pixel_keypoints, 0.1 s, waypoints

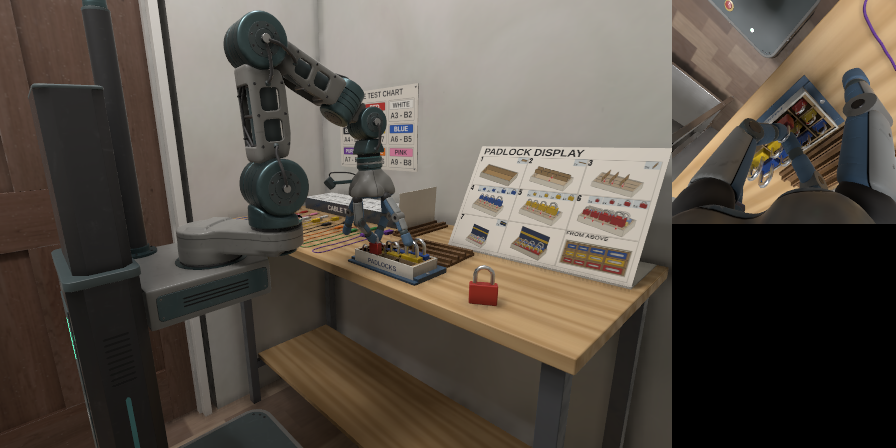R 93 28 914, 9 98 20, 77 -20 61, 0, tips 0 -7 157, 103 0 153, 0 7 157, -102 0 153. Base. Camera 1146, -4 -97 -24

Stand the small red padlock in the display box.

R534454505533529503541525507t500503498i500500500m500494496r499500499 B500500500
